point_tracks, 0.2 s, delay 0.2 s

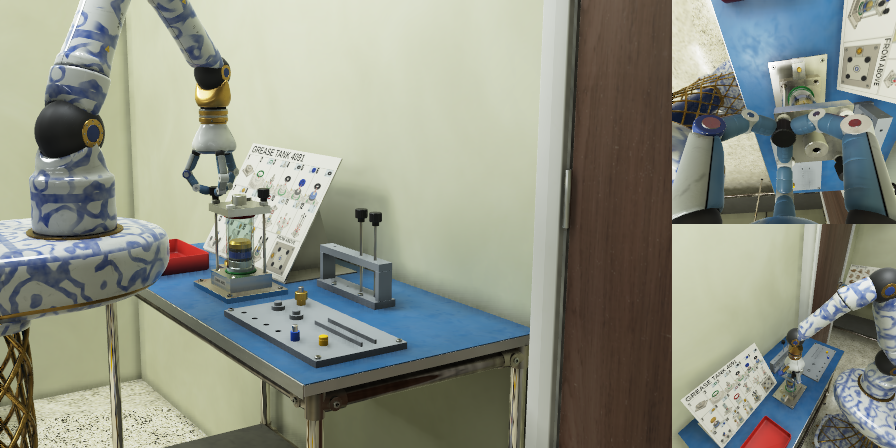R -251 -60 1832, 0 98 18, 100 2 -9, 19, tips 0 -17 131, 15 8 131, -15 10 132. Base. Camera 472, 0 -98 -19
0: (213.1, 136.3, 1.811)
1: (205.4, 193.9, 1.834)
2: (223.7, 194.2, 1.830)
3: (0.000, -0.017, 0.131)
4: (0.015, 0.008, 0.131)
5: (-0.015, 0.010, 0.132)
base: (0.000, 0.000, 0.000)

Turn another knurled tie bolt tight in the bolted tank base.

0: (212.3, 136.4, 1.811)
1: (211.8, 193.5, 1.842)
2: (216.5, 194.8, 1.822)
3: (0.000, -0.002, 0.120)
4: (-0.008, -0.003, 0.112)
5: (0.007, -0.005, 0.111)
